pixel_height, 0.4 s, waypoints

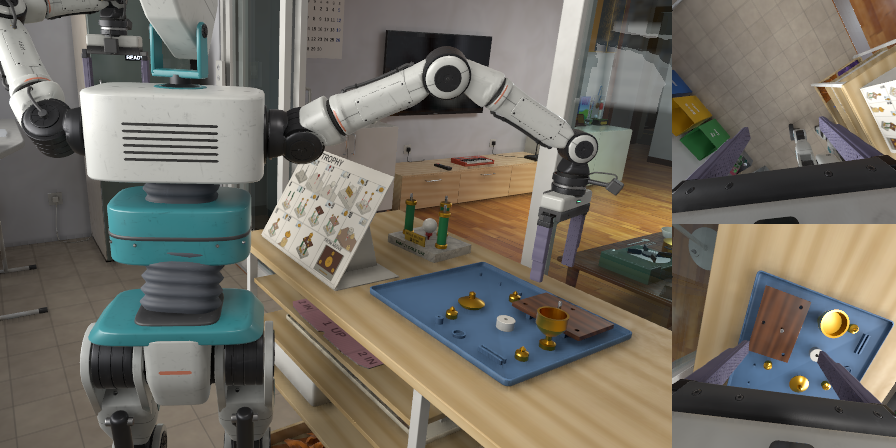R 481 437 1090, -1 100 0, -74 0 -68, 128. L -570 185 1514, 0 100 0, 99 0 11, 128. Base. Camera 567, 1 32 95, 100 -5 0

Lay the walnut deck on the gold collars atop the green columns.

R563301054500522498501 L118100382 B500500500
